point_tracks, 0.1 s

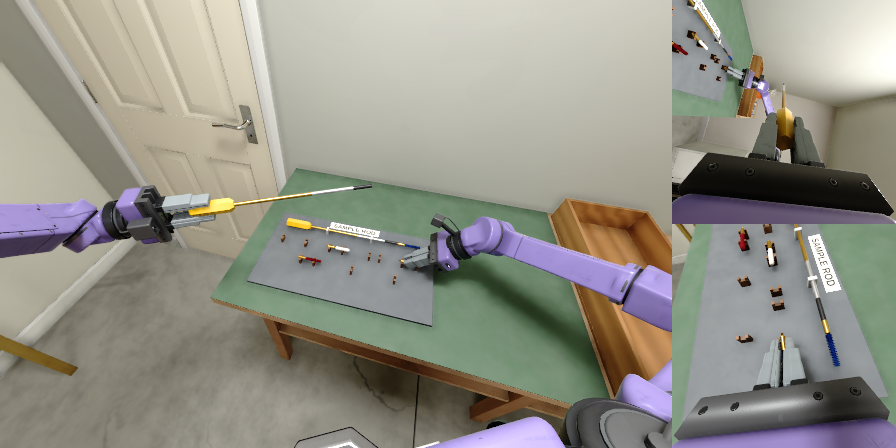R 203 101 733, -68 35 64, 26 -71 66, 7. L -240 -30 497, 98 -16 15, -2 -73 -68, 22. Base. Head -12 47. Camera 639, 0 -68 -73
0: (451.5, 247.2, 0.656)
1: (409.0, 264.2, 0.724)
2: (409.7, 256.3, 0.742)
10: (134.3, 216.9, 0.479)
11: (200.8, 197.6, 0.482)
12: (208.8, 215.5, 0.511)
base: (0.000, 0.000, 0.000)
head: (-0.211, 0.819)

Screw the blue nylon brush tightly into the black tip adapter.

0: (453.6, 243.1, 0.645)
1: (410.3, 259.7, 0.715)
2: (410.8, 253.8, 0.728)
10: (134.4, 217.0, 0.479)
11: (202.9, 202.4, 0.489)
12: (206.8, 211.0, 0.503)
